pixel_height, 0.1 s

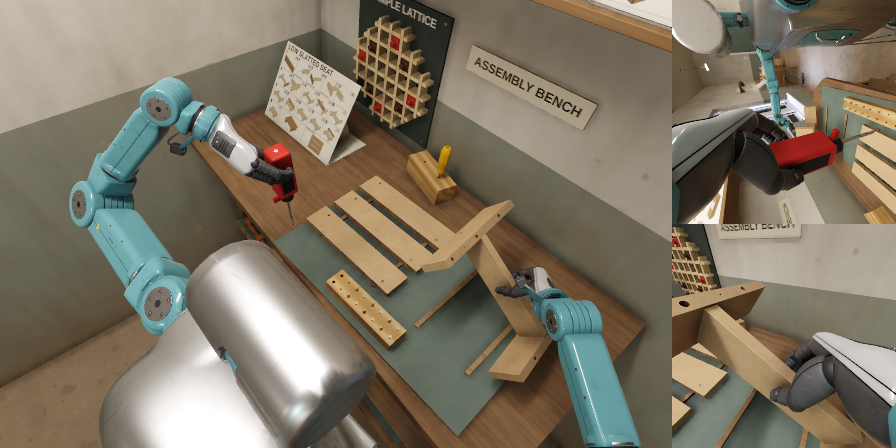R 377 764 461, -45 79 41, 71 5 70, 12, tips 12 31 124, 20 58 125, 5 58 125. L -112 508 572, 68 62 40, -51 0 86, 36, tips 16 -21 124, 23 -72 126, 7 -71 125. Base. Camera 959, 0 77 64, 100 0 0

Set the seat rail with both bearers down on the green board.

R500287181484501484488t507535484i500481492m500484491 L277165452501500500485t504464487i498520494m499519493 B500500500
